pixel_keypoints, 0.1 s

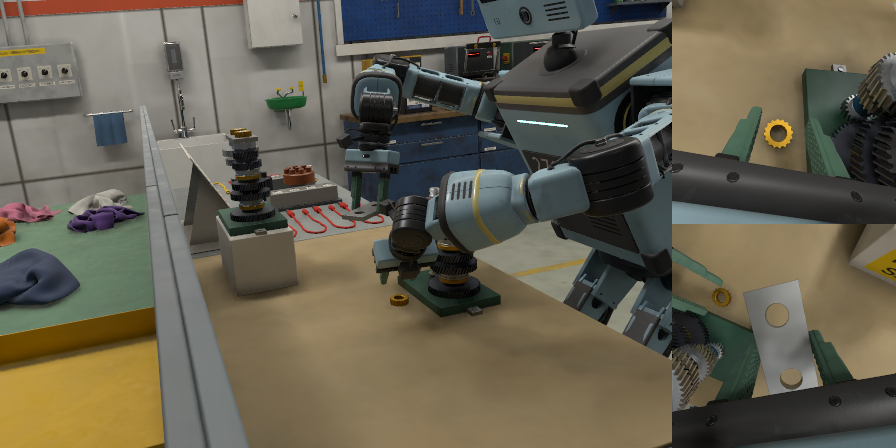R 70 -39 1291, -8 100 6, -81 -10 58, 53. L 123 103 1179, -4 50 86, 99 -12 11, 47. Base. Camera 475, -8 -96 -26

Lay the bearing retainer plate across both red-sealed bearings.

R541371485551455489526454478 L569533500
